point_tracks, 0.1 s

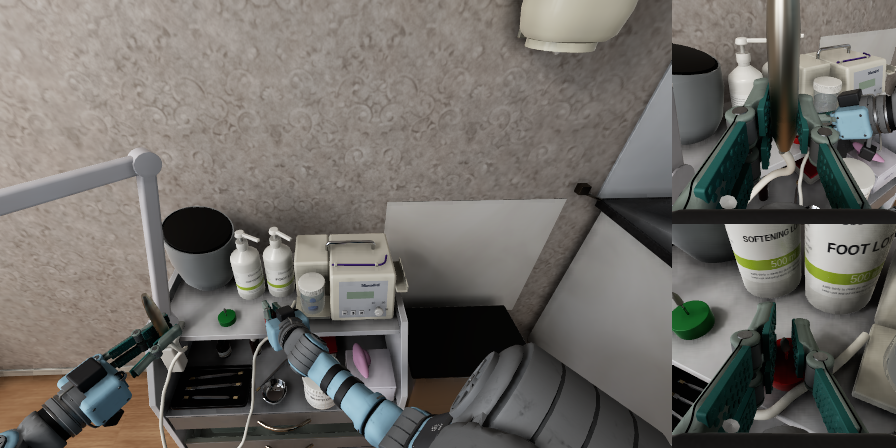R -159 212 806, -47 -13 87, 88 -21 44, 12. L -300 190 573, 50 -49 71, 86 29 -41, 17. Camera 1443, 0 -81 -59
0: (287.4, 328.9, 0.701)
1: (264.6, 310.7, 0.799)
2: (277.1, 306.5, 0.813)
10: (95.0, 388.7, 0.488)
11: (171.8, 335.1, 0.565)
12: (158.2, 326.2, 0.580)

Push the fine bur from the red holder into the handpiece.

0: (287.8, 329.5, 0.701)
1: (267.4, 310.5, 0.802)
2: (275.1, 307.9, 0.810)
10: (95.0, 388.7, 0.488)
11: (168.6, 332.9, 0.569)
12: (161.3, 328.0, 0.577)
